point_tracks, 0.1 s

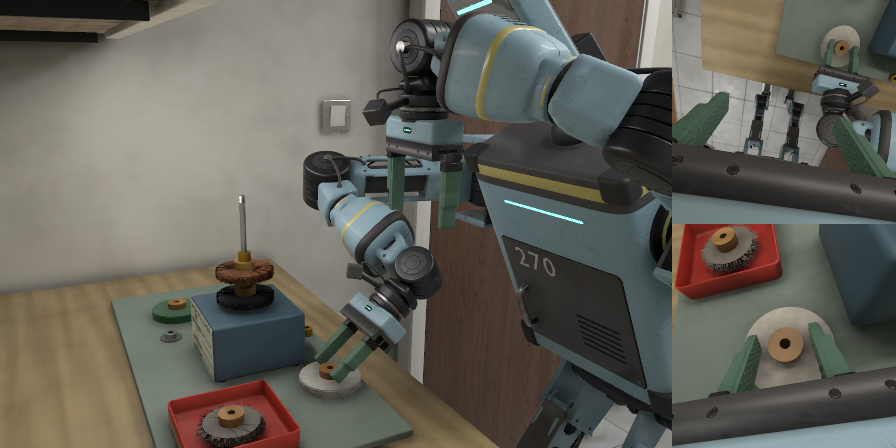R -8 227 958, -70 70 -16, -43 -23 87, 51. L 113 -20 801, -1 97 25, -44 -23 87, 110. Base. Camera 507, 1 -97 -25
0: (381.2, 310.2, 0.977)
1: (339.6, 374.1, 0.927)
2: (320.9, 354.6, 0.989)
10: (422.6, 117.9, 0.771)
11: (393.5, 199.0, 0.857)
12: (448.0, 219.0, 0.744)
base: (0.000, 0.000, 0.000)

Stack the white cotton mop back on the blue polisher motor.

0: (381.1, 310.2, 0.977)
1: (336.1, 370.4, 0.938)
2: (324.0, 357.8, 0.978)
10: (422.4, 117.8, 0.771)
11: (393.3, 198.9, 0.857)
12: (447.7, 218.9, 0.744)
